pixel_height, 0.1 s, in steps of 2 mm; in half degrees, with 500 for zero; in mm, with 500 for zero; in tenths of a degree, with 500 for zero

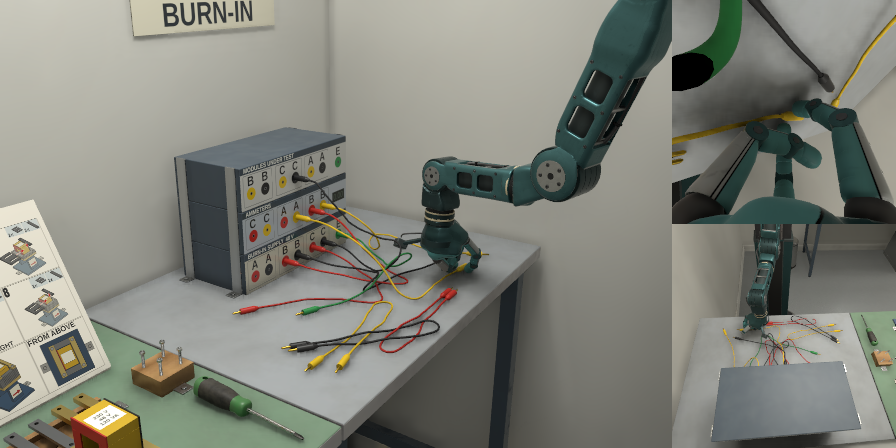R 260 581 1336, 39 81 44, 54 -59 60, 29, tips 0 29 106, 17 10 153, -17 10 152. Base. Camera 1441, 0 34 94, 100 1 0

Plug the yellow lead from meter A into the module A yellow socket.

R457268430500500500480t500500500i482490493m519489492 B500500500
